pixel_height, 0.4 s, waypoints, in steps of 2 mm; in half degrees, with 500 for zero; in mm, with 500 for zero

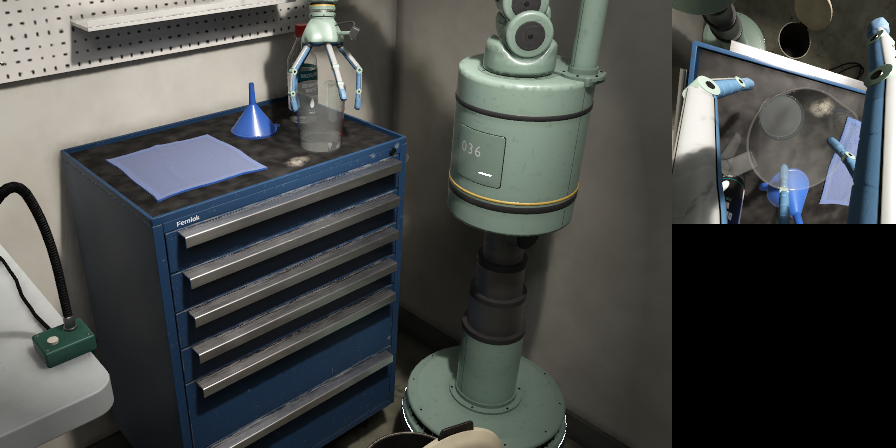R -30 503 1550, 1 97 -26, -100 1 0, 144, tips 0 -78 191, 138 -45 165, 46 63 192, -46 63 192, -138 -45 165. Camera 1561, 0 47 88, 100 0 0

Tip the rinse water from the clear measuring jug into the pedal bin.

R323107526500500500489t500504500i500500500m496494500r504494500l500500500
